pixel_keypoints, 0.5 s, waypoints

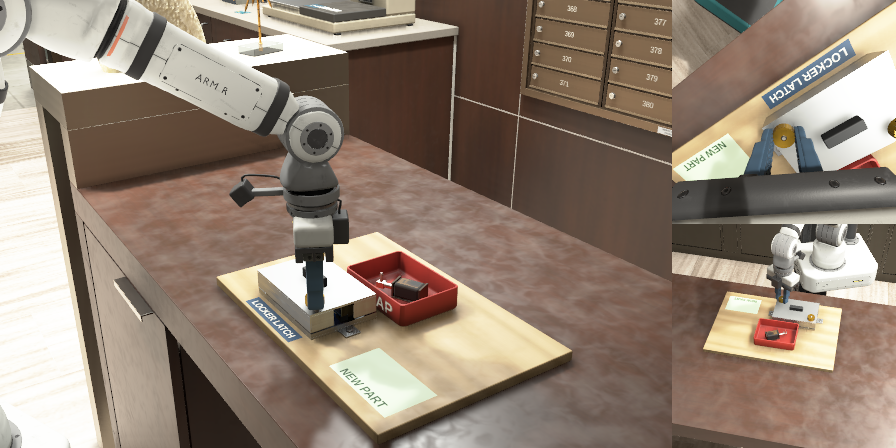R -27 92 1003, 2 92 40, -5 -40 91, 23. Camera 560, -2 -91 -40

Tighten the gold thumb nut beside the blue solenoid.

R475477499474608512483598488
